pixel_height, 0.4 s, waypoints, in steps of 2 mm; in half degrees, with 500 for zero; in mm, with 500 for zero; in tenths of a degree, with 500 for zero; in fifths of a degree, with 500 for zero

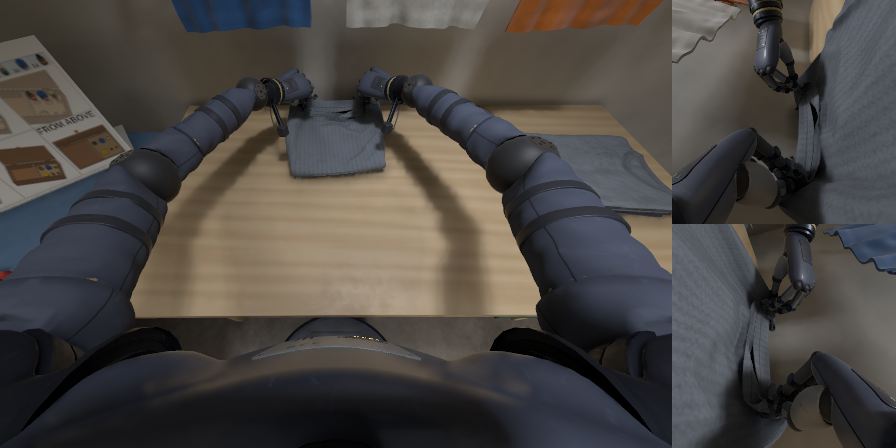R 98 427 717, -1 71 70, -88 -33 33, 0, tips 15 42 124, 21 51 126, 2 50 126, -13 47 121, -28 49 109. L -105 426 706, 0 71 71, -88 34 -34, 2, tips 12 -39 124, 21 -53 126, 4 -57 127, -13 -47 121, -28 -49 109. Base. Head 0 60. Camera 1301, 0 87 50, 100 0 0

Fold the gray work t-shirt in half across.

R364101426502502502500t504530484i497480491m502492495r500500500l500501500 L303103426502498498499t507467483i498521491m501512494r500500501l500500500 B500500500
